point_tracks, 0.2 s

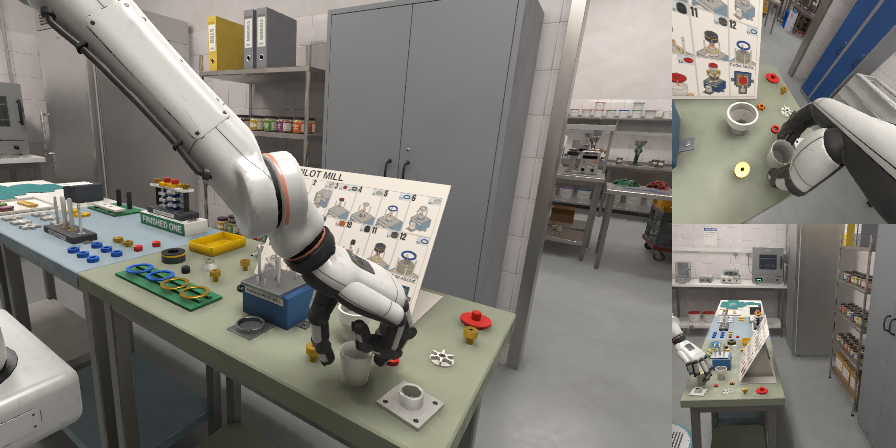R 27 190 576, -8 91 41, 97 -1 23, 57, tips 21 27 176, 33 105 178, 9 106 178, -14 57 94, -31 55 85. Base. Camera 371, 5 -97 -25
0: (361.9, 281.9, 0.527)
1: (327.6, 352.0, 0.567)
2: (377.3, 347.3, 0.585)
3: (0.021, 0.027, 0.176)
4: (0.033, 0.105, 0.178)
5: (0.009, 0.106, 0.178)
6: (-0.014, 0.057, 0.094)
7: (-0.031, 0.055, 0.085)
base: (0.000, 0.000, 0.000)

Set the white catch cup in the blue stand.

0: (361.8, 281.7, 0.527)
1: (330.3, 351.6, 0.568)
2: (374.8, 347.4, 0.584)
3: (0.021, 0.032, 0.176)
4: (0.033, 0.101, 0.178)
5: (0.009, 0.101, 0.178)
7: (-0.030, 0.056, 0.085)
